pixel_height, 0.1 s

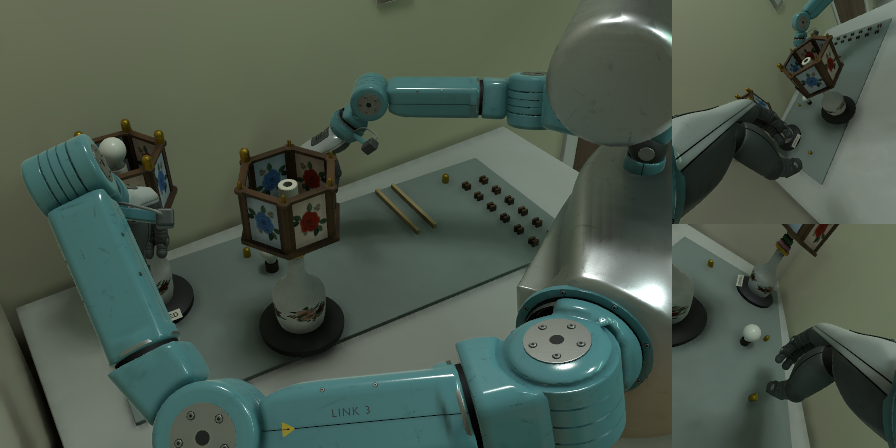R -72 791 1142, 0 100 -1, -100 0 7, 30, tips 15 24 125, 24 69 125, 7 69 126. L -257 573 693, 0 100 0, -2 0 -100, 34, tips 15 -22 124, 24 -71 125, 7 -71 125. Base. Camera 927, -3 60 80, 100 5 0

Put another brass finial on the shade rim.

R323206095501497500499t500500500i500500500m500500500 L149261355500500500499t500500500i500501500m500500500 B500500500
